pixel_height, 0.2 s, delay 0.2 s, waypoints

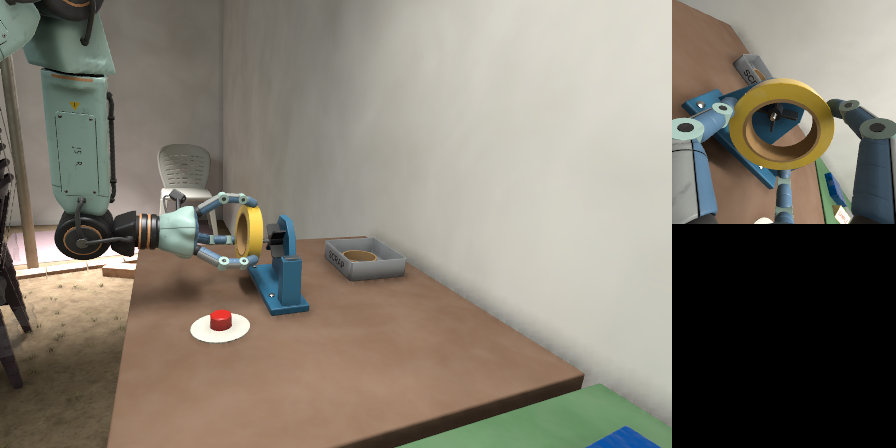R -153 214 691, 89 9 44, 44 -45 -78, 104, tips 0 -63 147, 51 30 147, -50 29 146. Base. Camera 327, 2 25 97, 100 -8 0

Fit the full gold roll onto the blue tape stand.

R254240097499505489485t500525499i470482496m530481495 B500499500
